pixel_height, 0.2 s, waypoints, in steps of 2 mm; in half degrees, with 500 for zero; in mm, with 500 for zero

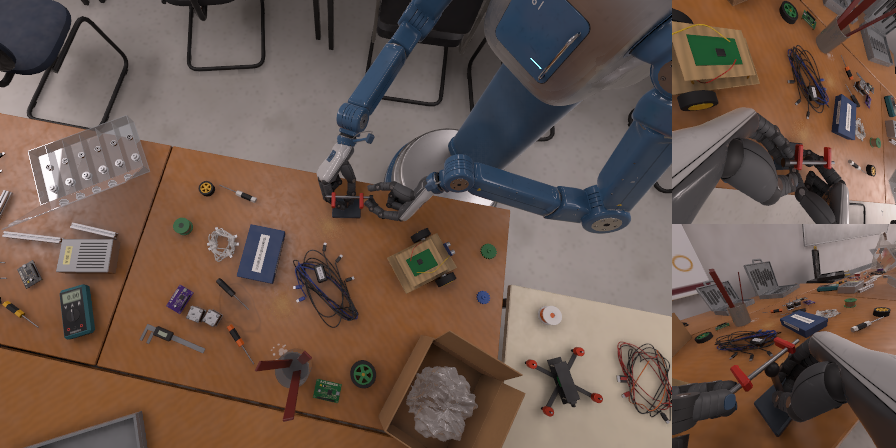R 34 1162 379, 34 70 -63, -88 0 -48, 9, tips 23 53 176, 33 88 177, 9 80 178, -14 59 81, -31 59 73. L 117 1086 374, -86 35 37, 2 -71 71, 27, tips 21 -42 176, 34 -91 179, 9 -91 178, -14 -57 94, -30 -56 85. Camera 1977, 0 97 25, 100 0 0

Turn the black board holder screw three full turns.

R345200408500500501491t499515495i500498500m499490496r499502498l501500500 L372195445500500500499t500500500i500500499m500500500r500500501l500500500
